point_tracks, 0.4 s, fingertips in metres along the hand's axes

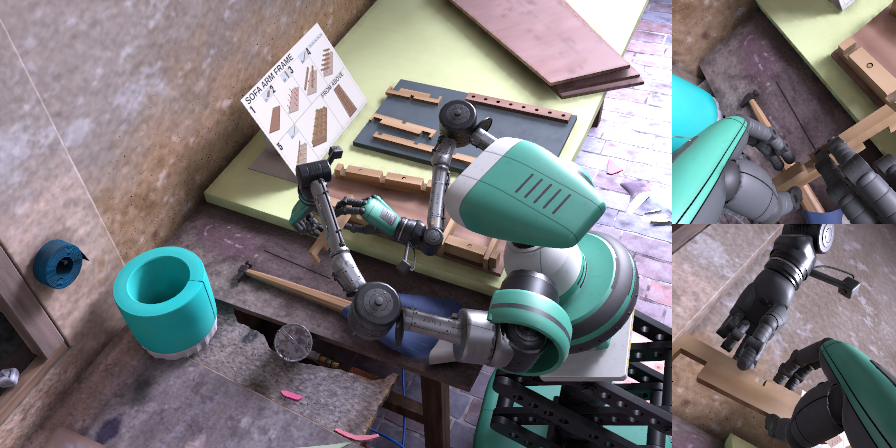R 17 -12 1753, -80 6 60, -45 -72 -52, 31, tips 14 23 124, 24 69 126, 6 70 125, -10 43 56, -22 42 51. L -26 16 1722, 47 71 53, 74 2 -68, 25, tips 15 -27 124, 23 -66 125, 6 -67 125, -10 -40 66, -21 -39 60. Base. Camera 1445, -12 -69 -71
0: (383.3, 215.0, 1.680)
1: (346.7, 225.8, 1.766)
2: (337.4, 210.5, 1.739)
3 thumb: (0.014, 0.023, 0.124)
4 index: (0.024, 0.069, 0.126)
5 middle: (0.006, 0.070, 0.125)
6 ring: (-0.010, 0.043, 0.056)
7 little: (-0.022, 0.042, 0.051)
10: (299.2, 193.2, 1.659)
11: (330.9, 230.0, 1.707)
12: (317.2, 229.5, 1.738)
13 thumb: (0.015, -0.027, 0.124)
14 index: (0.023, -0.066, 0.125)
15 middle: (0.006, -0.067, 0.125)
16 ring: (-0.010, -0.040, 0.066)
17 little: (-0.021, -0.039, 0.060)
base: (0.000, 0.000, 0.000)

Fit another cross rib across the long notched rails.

0: (383.8, 214.8, 1.681)
1: (345.6, 223.3, 1.762)
2: (339.0, 212.4, 1.743)
3 thumb: (0.017, 0.040, 0.120)
4 index: (0.023, 0.060, 0.124)
5 middle: (0.006, 0.063, 0.123)
7 little: (-0.021, 0.041, 0.052)
10: (301.4, 195.8, 1.664)
11: (332.6, 232.4, 1.713)
12: (319.6, 231.8, 1.742)
13 thumb: (0.015, -0.029, 0.124)
14 index: (0.023, -0.065, 0.125)
15 middle: (0.006, -0.065, 0.125)
17 little: (-0.021, -0.039, 0.059)
